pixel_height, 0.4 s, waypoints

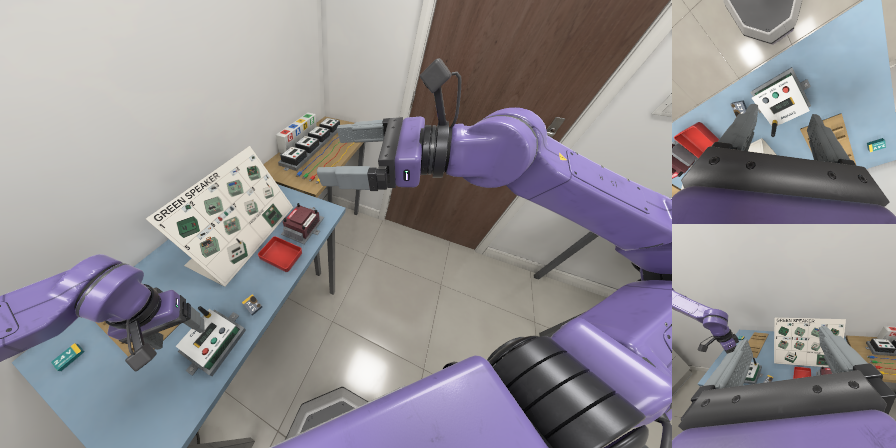R 2 184 313, -93 21 30, 27 -14 95, 94. L -332 506 147, 1 100 0, -92 1 -40, 70. Base. Head -19 48. Camera 697, 0 74 67, 100 0 0

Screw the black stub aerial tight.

done
